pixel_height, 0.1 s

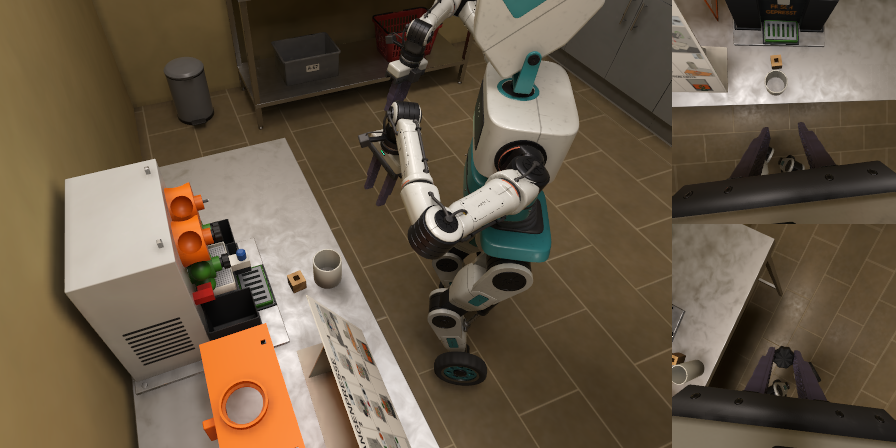R 186 870 1269, -19 98 4, 76 12 64, 33. L 106 870 876, -19 98 4, -46 -12 88, 52. Base. Camera 1190, 0 75 66, 100 0 0

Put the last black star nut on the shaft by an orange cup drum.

R392106320500500500490 L374192320 B507500509
